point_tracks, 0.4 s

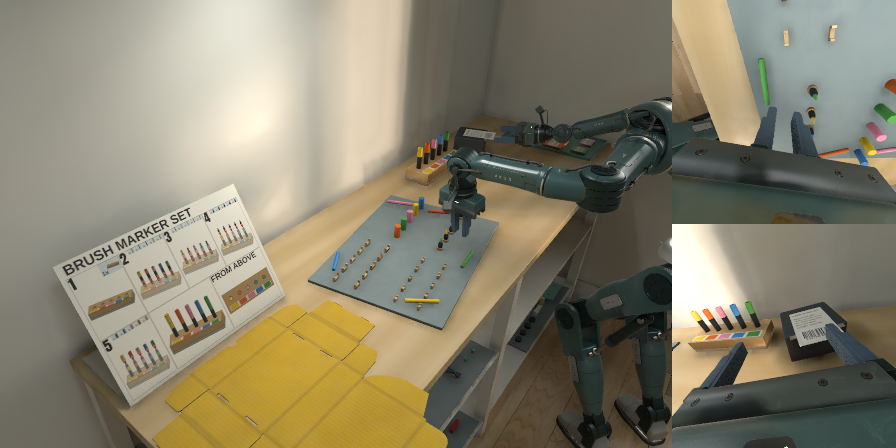R 613 -334 1828, -88 -8 47, 45 -48 76, 110. L 332 15 1312, 13 78 61, -67 -39 63, 22. Base. Camera 795, 0 -85 -53
0: (534.4, 132.8, 1.771)
1: (496.4, 139.2, 1.779)
2: (503.3, 127.4, 1.877)
10: (461.0, 191.6, 1.238)
11: (453.1, 225.4, 1.325)
12: (466.1, 231.6, 1.299)
base: (0.000, 0.000, 0.000)

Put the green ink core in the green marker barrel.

0: (534.4, 132.8, 1.771)
1: (496.3, 139.2, 1.779)
2: (503.2, 127.4, 1.877)
10: (462.5, 213.4, 1.187)
11: (455.8, 241.8, 1.284)
12: (470.9, 246.9, 1.264)
